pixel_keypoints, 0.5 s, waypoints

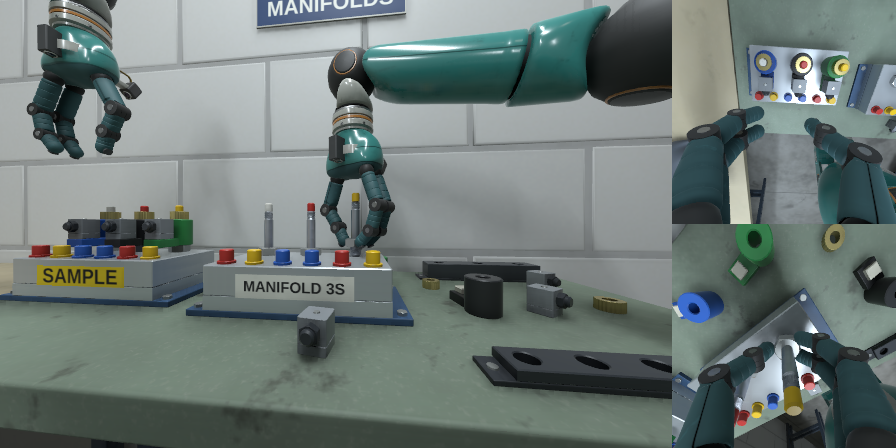R 26 18 323, 1 100 -4, 76 -3 -65, 21, tips 0 -19 145, 12 19 146, -12 19 146. L -357 -114 318, 1 100 1, 99 -1 -10, 44, tips 0 32 146, 12 -30 147, -12 -30 147. Base. Head 6 0. Camera 104, 0 -100 0

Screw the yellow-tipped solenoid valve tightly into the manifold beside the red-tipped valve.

R516404500511527487524528513t500511496i500492497m500491497 L248253500270378499229381501t500500500i500500500m500500500 B500500500 E500500
